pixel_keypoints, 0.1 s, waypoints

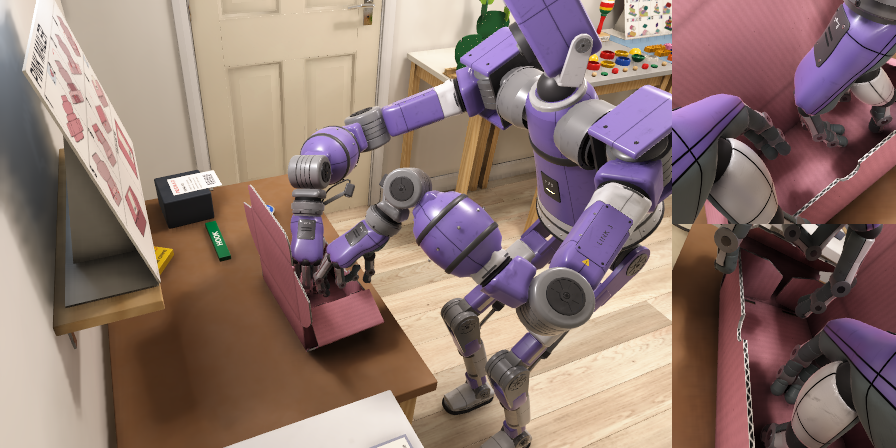R -48 116 1060, -3 81 59, -5 59 -81, 27, tips 16 25 125, 24 66 125, 7 67 125, -10 40 66. L 23 108 974, 3 79 61, 95 -22 23, 65, tips 15 -10 124, 23 -87 125, 8 -93 126, -10 -40 66. Base. Camera 1538, 2 -81 -59

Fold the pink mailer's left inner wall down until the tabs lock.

R476522509477580506475600511t499502500i500501501m500500500r500500499 L522487456534566456497572458t500496500i500512500m499511499r500499501 B500499500
